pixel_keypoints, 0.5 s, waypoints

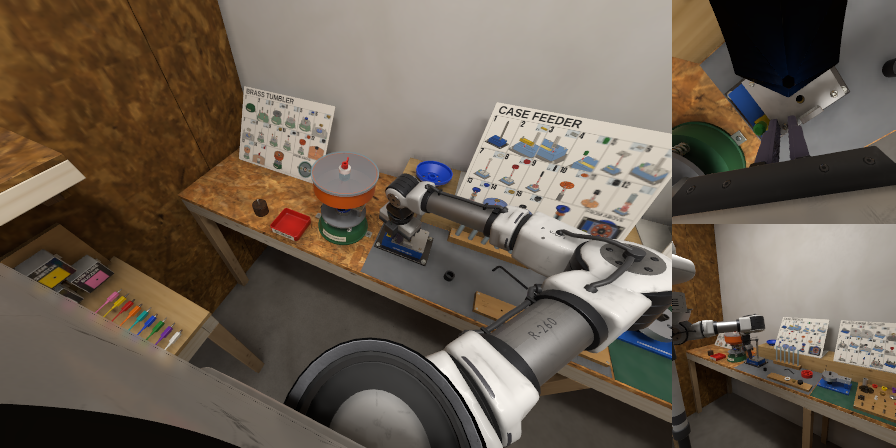R 191 41 761, 15 53 83, 66 58 -48, 13. Base. Camera 669, 0 -64 -77

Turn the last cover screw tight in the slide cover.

R566488495556516494563520507 B500500500
